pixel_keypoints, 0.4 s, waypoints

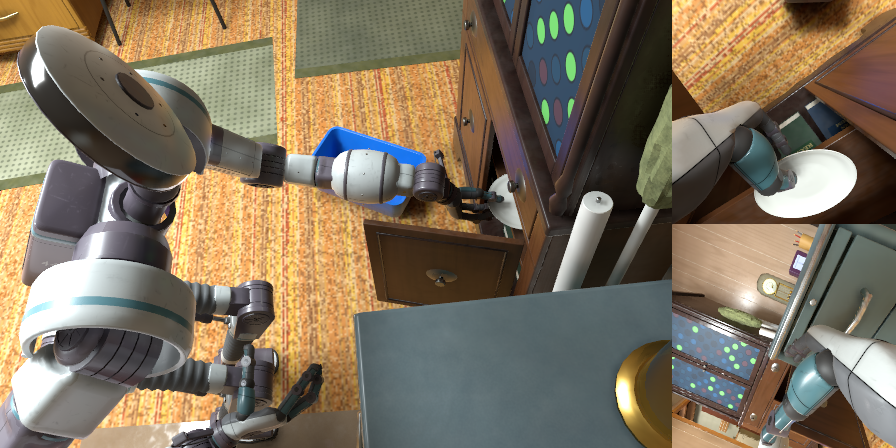R -110 276 1110, 29 -92 27, 94 21 -28, 119, tips 21 -14 152, 30 130 154, 6 130 155. L 450 -53 1600, 99 6 11, 13 -53 -84, 27, tips 22 -26 153, 30 -74 155, 6 -74 155. Camera 1778, -14 -53 -84

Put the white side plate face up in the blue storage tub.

Rt500500500i500500500m500500500 L615466497657464500652475495t500499500i500510500m500508500
